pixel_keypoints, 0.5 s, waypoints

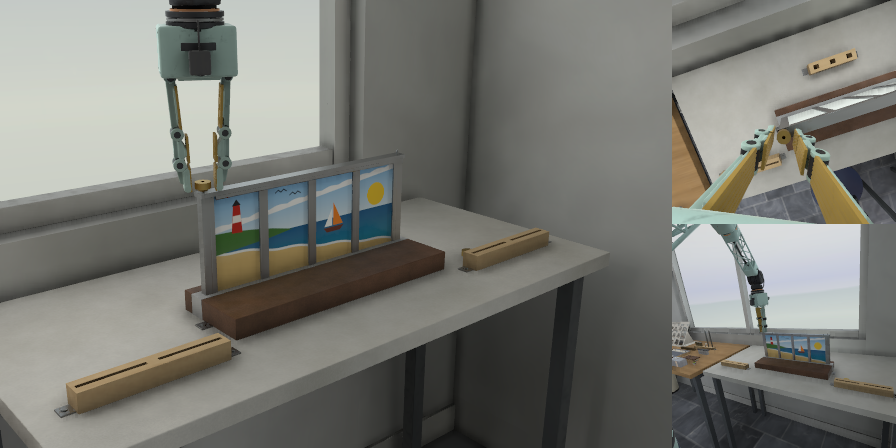R -219 -81 1284, -1 95 31, 97 -7 24, 37. Base. Camera 567, 1 -95 -31

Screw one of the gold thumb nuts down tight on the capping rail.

R363317500355431487377420513 B500500500
